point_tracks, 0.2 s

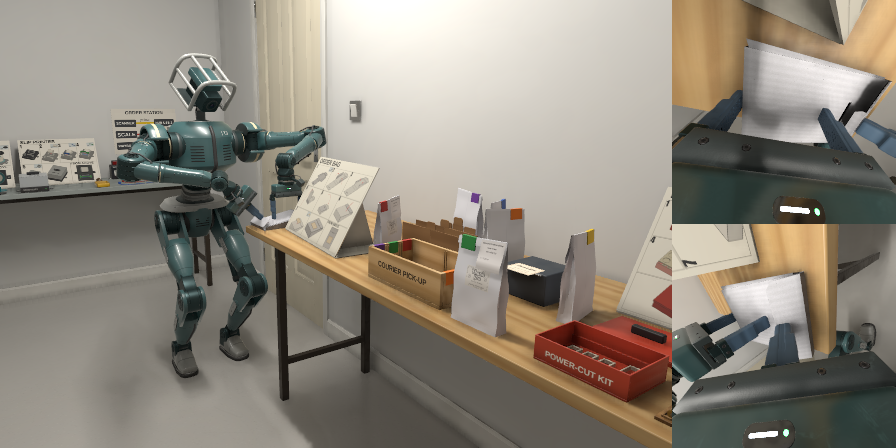R -290 -30 1880, 60 60 53, -59 78 -20, 0. L -191 -37 1943, 0 98 22, -84 12 -52, 103. Base. Camera 435, 0 -97 -22
0: (236.0, 195.4, 1.817)
1: (260.1, 213.2, 1.882)
2: (256.8, 217.2, 1.878)
10: (285.4, 183.0, 1.917)
11: (271.9, 215.2, 1.911)
12: (300.1, 211.8, 1.975)
base: (0.000, 0.000, 0.000)

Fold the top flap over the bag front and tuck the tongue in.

0: (237.1, 196.3, 1.820)
1: (261.1, 214.0, 1.886)
2: (257.8, 218.1, 1.882)
10: (285.4, 183.6, 1.917)
11: (272.0, 215.8, 1.912)
12: (300.2, 212.2, 1.976)
